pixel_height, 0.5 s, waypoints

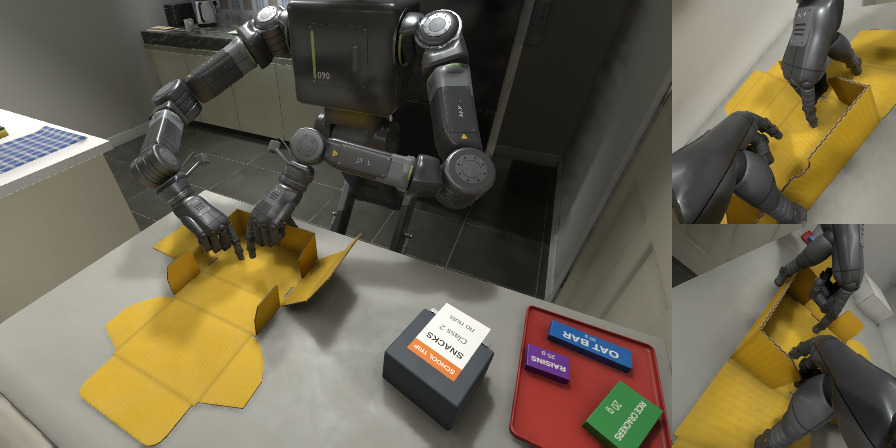R -280 524 590, 0 100 -2, 88 -1 -47, 73, tips 15 -15 122, 15 103 124, 6 44 74, -10 40 66, -21 39 60. L -153 488 564, -3 100 -3, 73 4 68, 63, tips 10 7 123, 15 -97 125, 6 -44 75, -10 -40 66, -22 -39 60. Base. Camera 537, -2 62 79, 100 3 0

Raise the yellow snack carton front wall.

R223251000502497501485t496508501i505488503m500500500r500500499l499500500 L270246026510500490506t507502500i500492499m500500500r500500500l500500500 B500500500
